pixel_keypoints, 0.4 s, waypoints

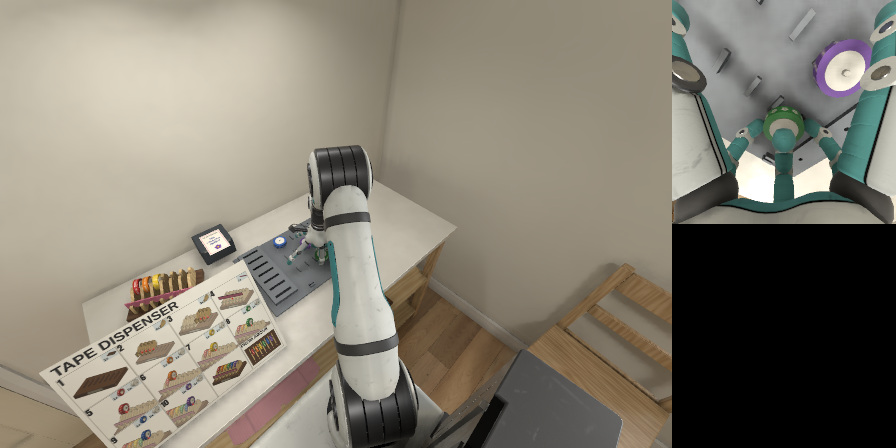R -66 114 1039, -7 73 68, 86 -31 41, 99, tips 0 -119 127, 112 -37 129, 20 27 147, 12 -17 93, -33 -10 148. Base. Camera 1599, 0 -74 -68

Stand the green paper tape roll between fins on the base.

R483510500470550503493536497t500501500i500500499m493493497r500500500l510504497
